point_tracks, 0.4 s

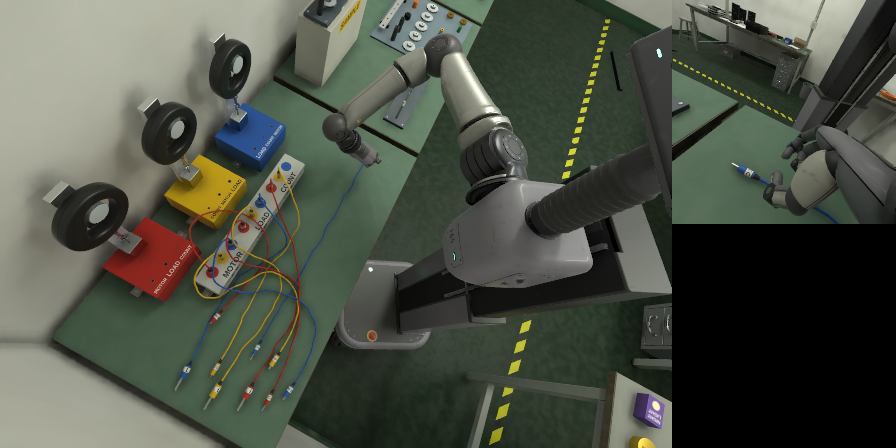R 94 -211 996, 4 -6 100, 82 57 0, 10, tips 14 24 91, 15 55 91, 5 36 62, -9 33 55. Base. Camera 891, 17 -35 -92
0: (367.6, 148.1, 0.877)
1: (361.4, 152.0, 0.996)
2: (369.3, 157.5, 0.996)
3: (0.014, 0.024, 0.091)
4: (0.015, 0.055, 0.091)
5: (0.005, 0.036, 0.062)
6: (-0.009, 0.033, 0.055)
base: (0.000, 0.000, 0.000)

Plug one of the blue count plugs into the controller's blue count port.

0: (363.2, 155.9, 0.911)
1: (360.4, 157.2, 1.030)
2: (368.4, 162.0, 1.029)
3: (0.014, 0.023, 0.090)
5: (0.005, 0.037, 0.062)
